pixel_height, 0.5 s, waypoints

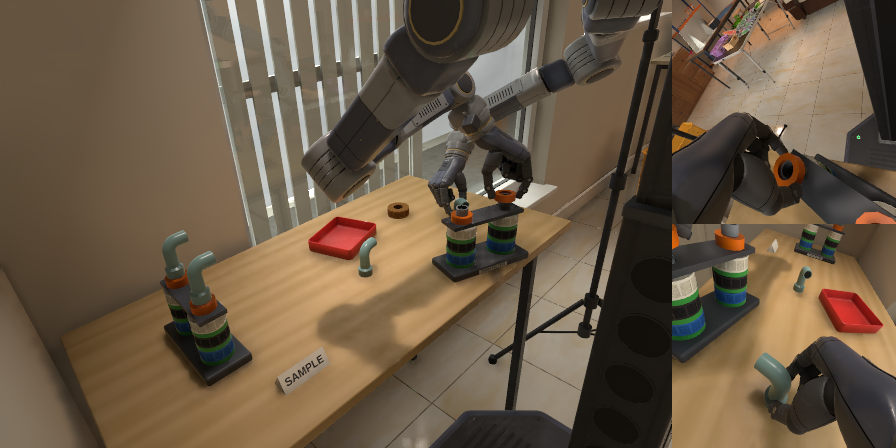R 258 505 977, 19 93 -31, -86 0 -52, 9, tips 15 30 124, 16 62 126, 7 45 64, -10 42 57, -21 41 52. L 311 382 806, 0 100 0, -99 0 16, 22, tips 15 -21 124, 15 -73 125, 6 -45 64, -10 -43 57, -22 -41 52. Base. Camera 534, -4 46 89, 100 9 0

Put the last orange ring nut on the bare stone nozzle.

R456211029501500500491t501508498i501492498m500499500r501499500l500500500 L504198137500500500497t500499500i500500500m500500500r499500500l500500500 B500500500
